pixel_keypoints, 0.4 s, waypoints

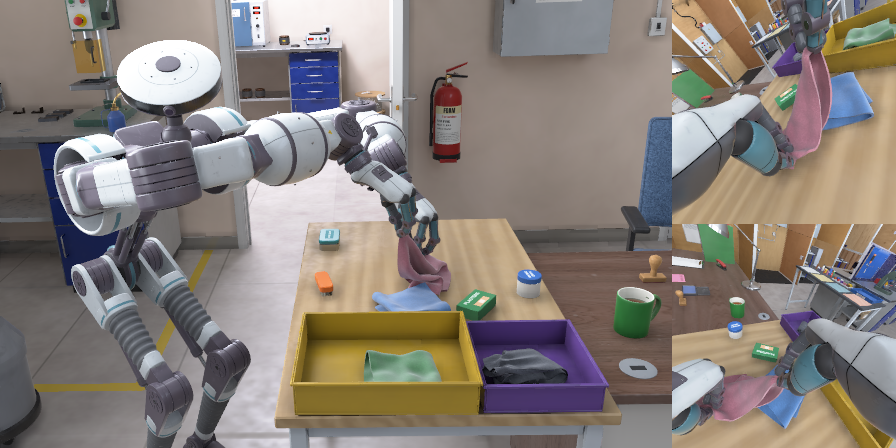R 153 5 1511, 24 82 53, 68 25 -69, 0, tips 20 50 153, 31 64 154, 6 64 154. L 207 68 1674, 4 95 30, -71 -19 68, 1, tips 22 -41 154, 31 -62 155, 6 -63 154. Base. Camera 757, -3 -93 -37

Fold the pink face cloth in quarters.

R558423504563490503570492504t505529488i497482492m501490495 L592447504588514503592516505t503467488i498520491m501507496 B500500500
